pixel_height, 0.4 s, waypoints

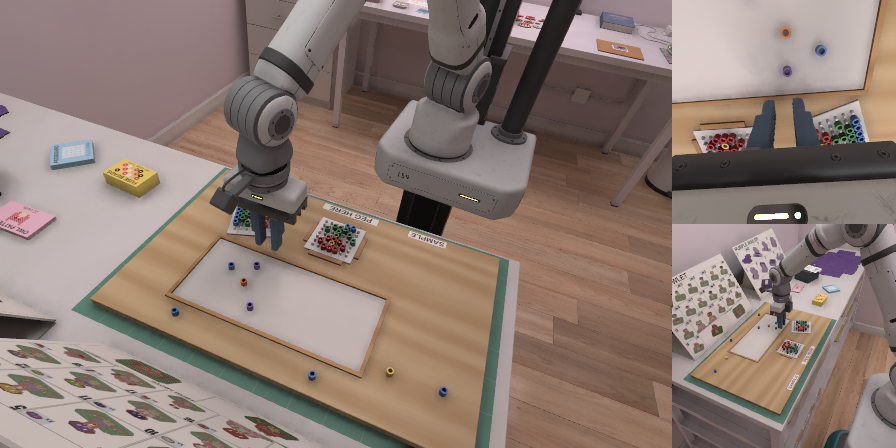R -69 471 451, 1 100 1, -93 0 37, 18. Camera 528, 6 69 72, 100 -8 0

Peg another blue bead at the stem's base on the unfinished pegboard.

R229255044500500501500
